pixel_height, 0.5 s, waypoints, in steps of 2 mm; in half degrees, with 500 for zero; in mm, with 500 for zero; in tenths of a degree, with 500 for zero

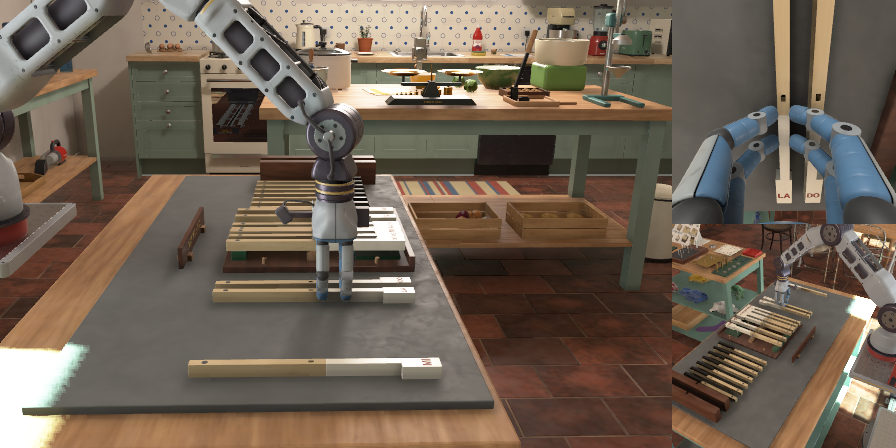R 0 432 1003, 0 100 0, -4 0 100, 9, tips 18 -13 146, 18 13 146, -18 13 147, -18 -13 147. Base. Camera 1286, 0 31 95, 100 -1 0

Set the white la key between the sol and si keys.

R333280433500501500491t500515493i500478489m500478489r500522489 B500500500
